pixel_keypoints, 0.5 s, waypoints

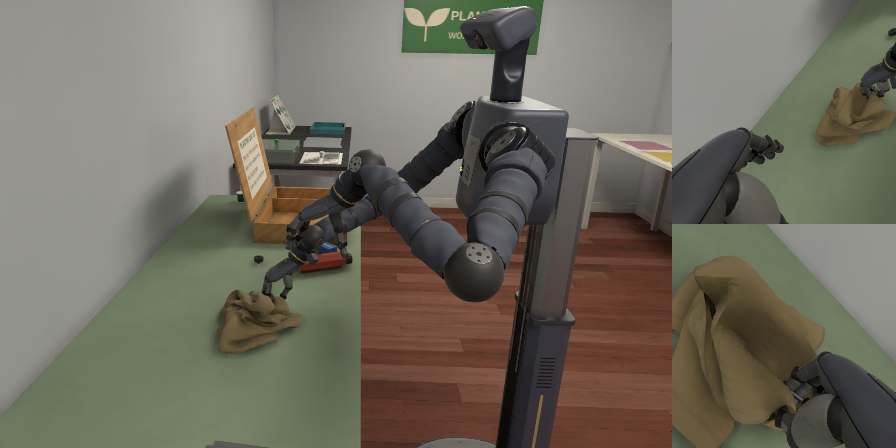R -171 233 1611, -2 94 33, -98 5 -21, 0, tips 18 49 118, 21 63 125, 5 61 125, -13 57 122, -28 87 110. L -36 50 1167, -4 94 34, 91 18 -37, 96, tips 15 12 123, 21 -106 124, 4 -106 125, -12 -107 122, -28 -104 102. Base. Camera 1588, 2 -94 -33

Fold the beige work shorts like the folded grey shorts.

R439523479443579480436580480t502516491i499481493m500489496r500500500l500500500 L485462477501553480457525490 B500500499
